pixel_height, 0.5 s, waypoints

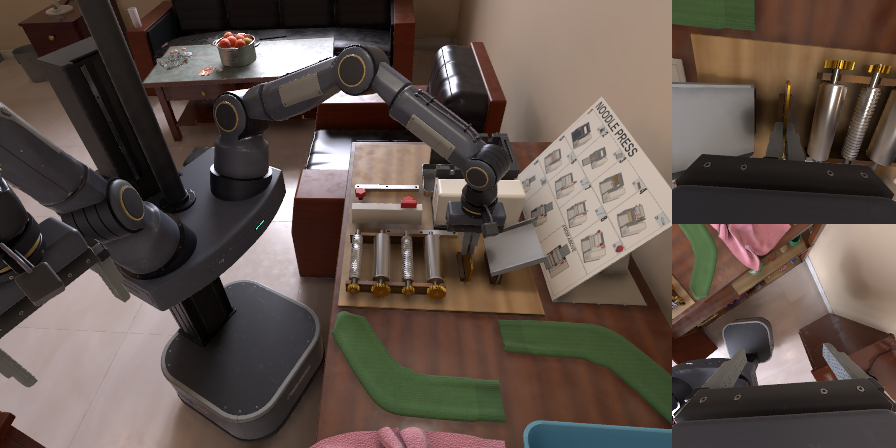R -316 391 255, 0 100 0, -52 0 -86, 110. L 251 708 638, 0 100 0, -100 0 9, 4. Base. Camera 786, -4 69 72, 100 6 0

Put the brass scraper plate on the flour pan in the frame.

R073329394500500500500 L477158240500500500497 B500500500
